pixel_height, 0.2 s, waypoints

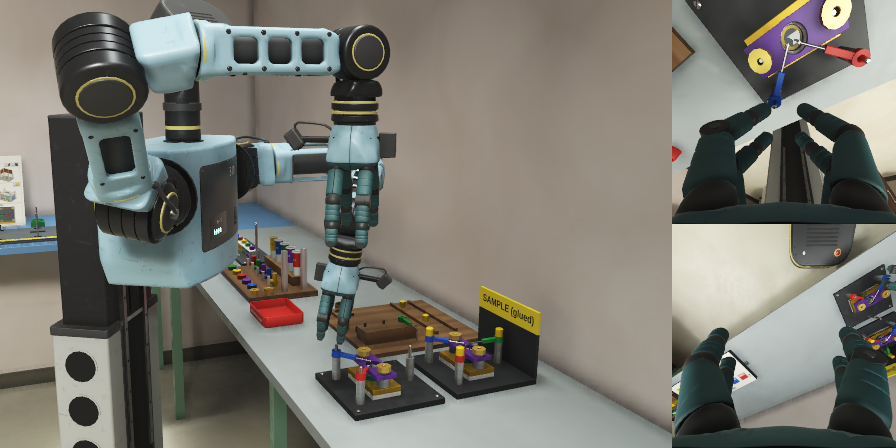R 24 185 892, 0 100 0, 16 0 99, 112, tips 19 -66 131, 19 66 131, -19 66 131, -19 -66 131. L -4 453 1229, -15 99 2, -13 0 -99, 26, tips 19 21 131, 19 -21 131, -19 -21 131, -19 21 131. Base. Camera 566, 0 20 98, 100 -1 0

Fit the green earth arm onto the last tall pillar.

R352225381 L327329107500531502499t500500500i500500500m500500499r500499499 B500500500
